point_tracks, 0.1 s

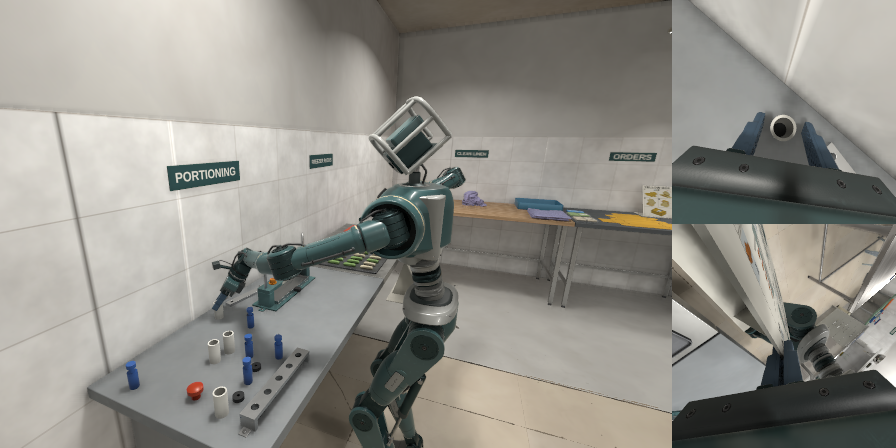R 346 71 1530, 12 84 -53, 80 -39 -45, 2. L -435 291 1171, -58 81 13, -12 -24 96, 52. Base. Camera 638, 1 -97 -25
0: (401.0, 217.1, 1.593)
1: (404.6, 238.6, 1.535)
2: (408.9, 236.9, 1.525)
10: (234.6, 276.2, 1.155)
11: (219.3, 297.2, 1.206)
12: (214.8, 306.6, 1.136)
base: (0.000, 0.000, 0.000)

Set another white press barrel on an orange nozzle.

0: (400.9, 217.0, 1.593)
1: (404.9, 238.5, 1.534)
2: (408.7, 236.9, 1.525)
10: (234.4, 279.6, 1.159)
11: (219.1, 300.2, 1.209)
12: (214.5, 309.9, 1.139)
